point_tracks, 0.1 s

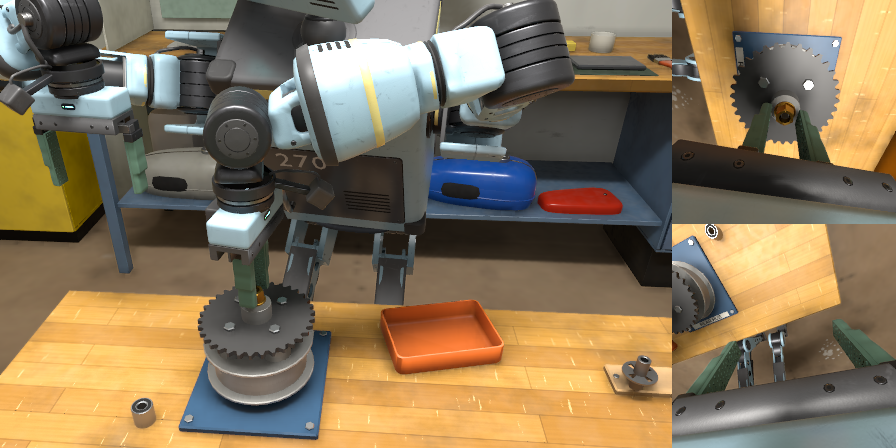R -316 -60 754, 1 87 49, -97 -10 20, 110. L -101 79 696, 0 87 50, -26 49 -84, 30. Base. Camera 1344, 0 -87 -49
0: (76.9, 89.1, 0.696)
1: (142.2, 182.2, 0.741)
2: (55.2, 174.1, 0.767)
10: (245.2, 200.6, 0.635)
11: (245.3, 299.2, 0.675)
12: (260.7, 275.6, 0.716)
base: (0.000, 0.000, 0.000)

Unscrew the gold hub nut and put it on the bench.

0: (77.0, 89.2, 0.695)
1: (142.3, 182.3, 0.741)
2: (55.2, 174.1, 0.767)
10: (246.4, 200.3, 0.634)
11: (238.3, 296.3, 0.678)
12: (268.8, 277.9, 0.711)
